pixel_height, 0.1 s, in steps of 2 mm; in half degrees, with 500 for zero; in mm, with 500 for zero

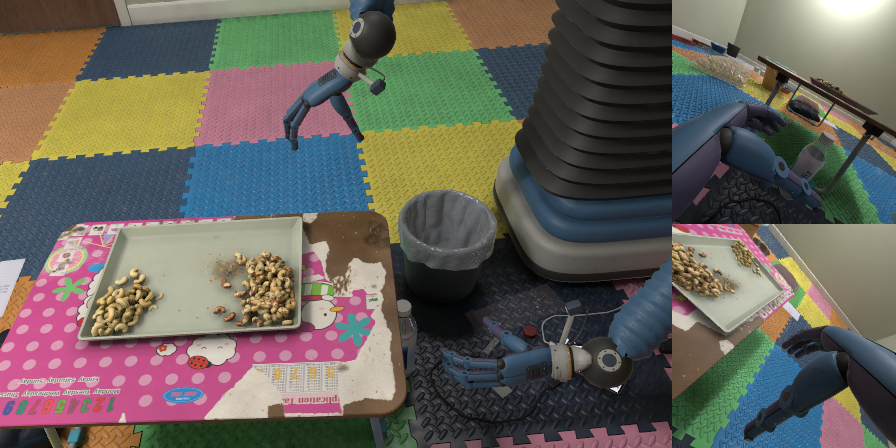R -49 647 977, 0 100 0, -100 0 -8, 116, tips 15 -27 139, 23 111 142, 6 111 142, -11 111 137. L 210 877 629, -67 28 69, 73 9 67, 114, tips 15 23 140, 23 -106 143, 6 -106 142, -11 -107 137. Camera 1077, -3 67 74, 100 5 0

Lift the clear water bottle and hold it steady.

R326139215500500500500 L455342089516493507499t500500501i500500500r500500500
